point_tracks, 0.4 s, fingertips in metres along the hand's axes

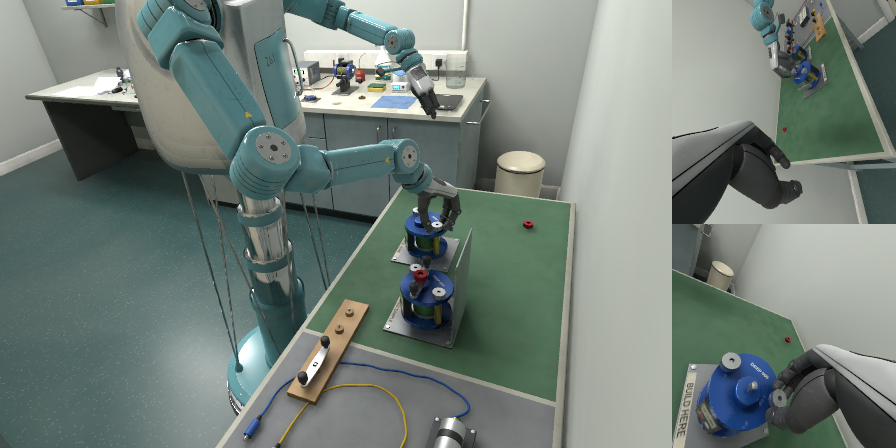R 228 0 1000, 9 84 53, 94 -25 24, 21, tips 14 26 125, 24 61 126, 6 61 126. L 277 -325 1302, 41 72 56, -25 -50 83, 11, tips 16 -28 124, 16 -65 125, 6 -43 74. Base. Camera 656, -9 -84 -53
0: (438.1, 175.2, 0.936)
1: (428.5, 225.5, 0.995)
2: (444.4, 220.9, 1.005)
3 thumb: (0.014, 0.026, 0.125)
4 index: (0.024, 0.061, 0.126)
5 middle: (0.006, 0.061, 0.126)
10: (416.7, 74.8, 1.235)
11: (427.3, 110.4, 1.315)
12: (431.7, 113.5, 1.289)
13 thumb: (0.016, -0.028, 0.124)
14 index: (0.016, -0.065, 0.125)
15 middle: (0.006, -0.043, 0.074)
base: (0.000, 0.000, 0.000)

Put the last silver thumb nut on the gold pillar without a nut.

0: (438.4, 175.4, 0.934)
1: (431.8, 228.8, 0.982)
2: (441.1, 218.3, 1.014)
3 thumb: (0.015, 0.024, 0.125)
4 index: (0.023, 0.068, 0.125)
5 middle: (0.006, 0.069, 0.125)
10: (416.7, 74.8, 1.236)
11: (427.2, 110.4, 1.315)
12: (431.7, 113.4, 1.290)
14 index: (0.015, -0.065, 0.125)
